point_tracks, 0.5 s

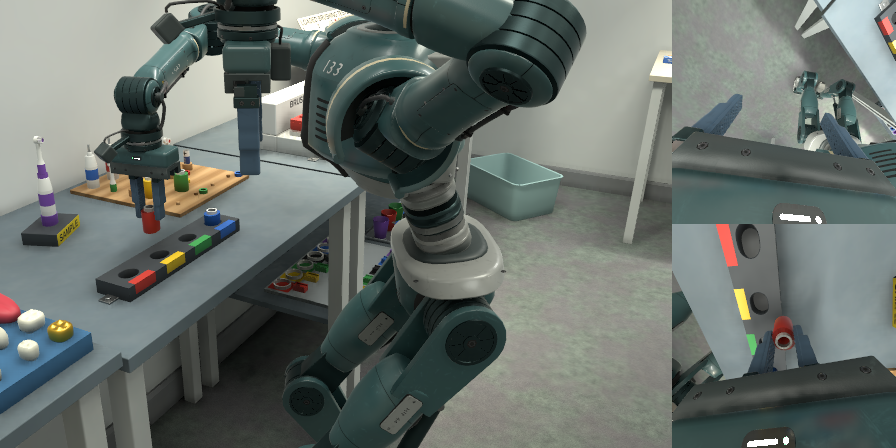R -331 -23 1260, -1 92 40, -96 -12 27, 27. L -95 -88 800, -1 92 40, -8 -40 91, 110. Base. Camera 1381, 1 -92 -40
0: (142.4, 145.6, 1.212)
1: (160.9, 211.8, 1.254)
2: (137.8, 208.7, 1.266)
10: (247.0, 36.8, 0.752)
11: (252.7, 129.1, 0.859)
12: (248.9, 163.9, 0.741)
base: (0.000, 0.000, 0.000)

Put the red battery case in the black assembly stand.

0: (117.9, 171.0, 1.115)
1: (135.9, 242.5, 1.155)
2: (116.1, 237.6, 1.172)
10: (247.0, 36.9, 0.751)
11: (252.7, 129.1, 0.859)
12: (248.9, 164.0, 0.740)
